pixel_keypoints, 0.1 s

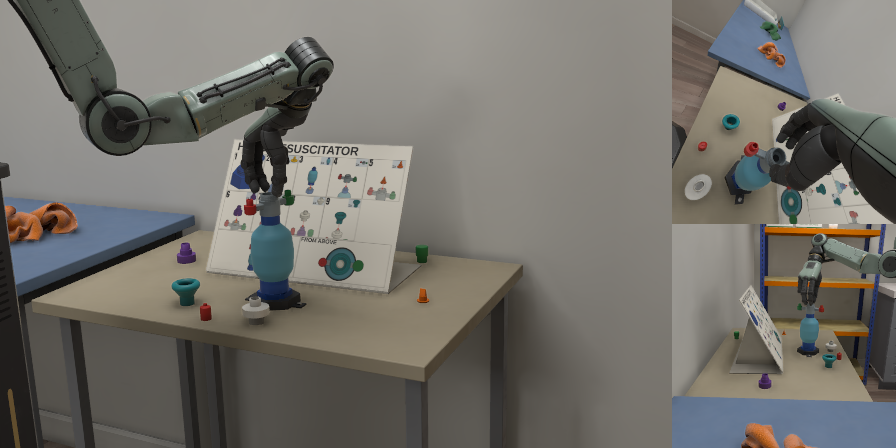R -127 -73 1615, 4 97 25, -60 -18 78, 39, tips 20 29 148, 31 87 150, 8 87 149, -13 48 79. Base. Camera 1328, -4 -97 -25

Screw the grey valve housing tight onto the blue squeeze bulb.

R428346500437445496427436503t500497500i500500500m500500500r500500501
